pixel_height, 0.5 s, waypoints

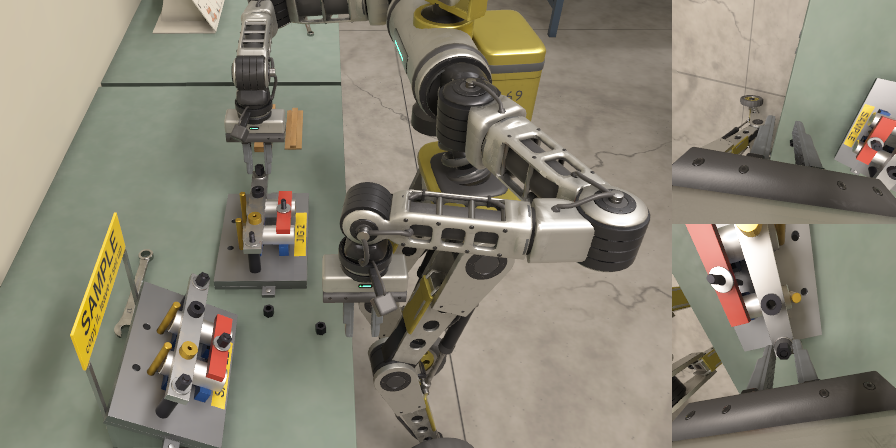R -152 810 1128, 0 100 1, -100 0 -1, 25. L 39 752 658, 0 100 0, -100 0 -2, 26. Base. Camera 924, 0 65 76, 100 0 0

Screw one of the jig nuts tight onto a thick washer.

R258166114500368499500 L361326173 B500500500
